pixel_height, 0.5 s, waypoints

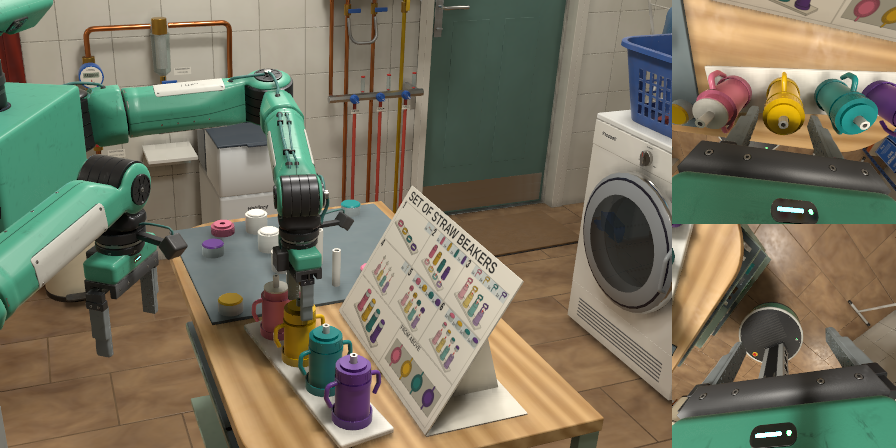R -278 604 988, 0 100 0, -30 0 -95, 110. L -53 744 1298, 1 100 0, 33 0 -94, 68. Base. Camera 873, 1 41 91, 100 -2 0

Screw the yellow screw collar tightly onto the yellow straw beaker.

R127324269500500500500 L299300134499365500501 B500500500
